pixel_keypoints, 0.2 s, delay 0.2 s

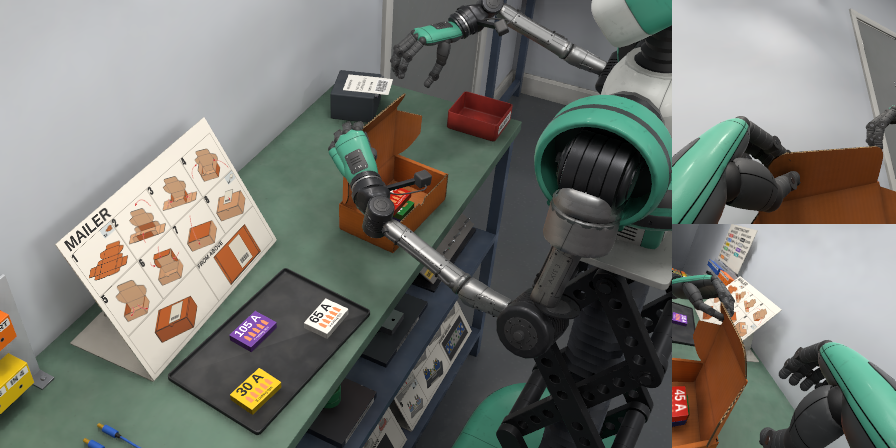R 170 -317 1788, -40 86 32, -83 -19 -52, 58, tips 15 10 124, 21 83 125, 4 84 125, -13 84 122, -27 86 109. L 47 -175 1643, 4 -36 93, 48 83 30, 0, tips 21 -43 123, 24 -56 126, 5 -50 125, -12 -47 120, -27 -49 109. Base. Camera 2043, -1 -76 -65

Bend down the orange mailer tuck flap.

R601202501589287500563273502t500501500i500501500m500501500r500500500l500500500 L527423516524388511521371507t494475487i495524488m500509495r500501500l500499500
